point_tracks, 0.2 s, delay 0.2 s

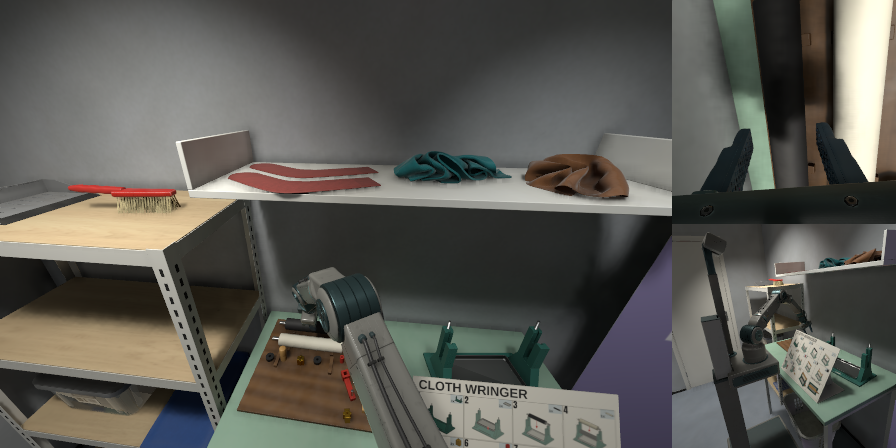R -79 358 920, 6 69 72, -12 73 -68, 53. Base. Camera 807, 0 -91 -42
0: (309.5, 304.1, 0.833)
1: (315.5, 309.0, 0.945)
2: (312.0, 328.3, 0.895)
base: (0.000, 0.000, 0.000)

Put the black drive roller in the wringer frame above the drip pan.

0: (311.0, 309.7, 0.864)
1: (316.4, 313.9, 0.975)
2: (313.0, 332.8, 0.926)
